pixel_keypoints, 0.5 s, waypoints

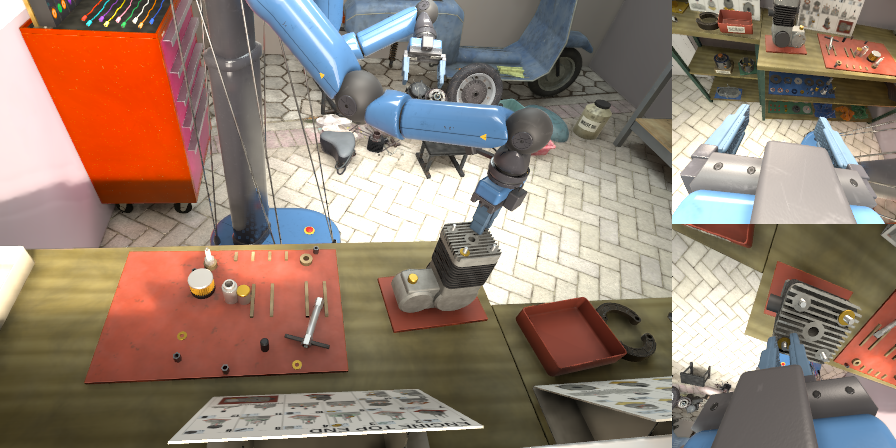R 300 -1 827, -8 69 72, -76 43 -49, 18. L 255 -420 1177, -8 98 -18, -100 -8 -3, 94. Base. Camera 803, 8 -68 -72

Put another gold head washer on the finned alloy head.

R665432501651490505636507497 L587231500 B500500500
